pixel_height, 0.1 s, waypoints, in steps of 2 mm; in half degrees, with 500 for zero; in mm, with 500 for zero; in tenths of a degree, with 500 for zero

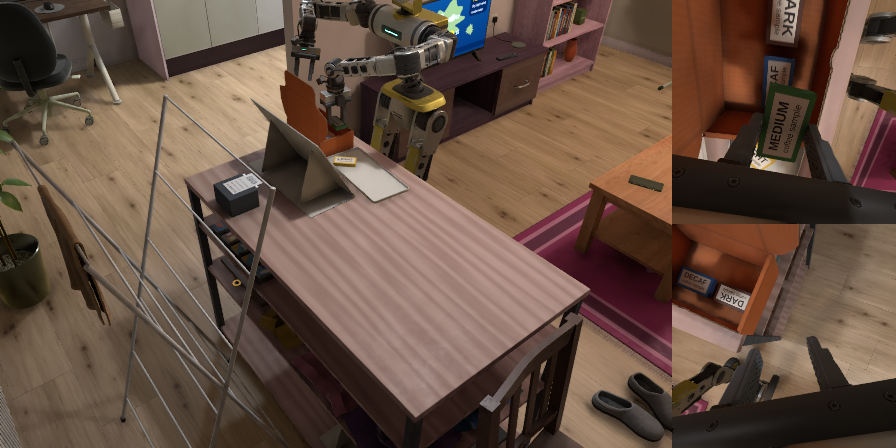R -148 1018 2219, -14 91 -39, -94 0 34, 50. L -12 1077 1962, 1 100 0, 88 -1 48, 46. Base. Camera 2058, -1 63 78, 100 1 0

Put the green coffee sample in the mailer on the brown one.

R302076520500500500500 L318111487500490500499 B500500500
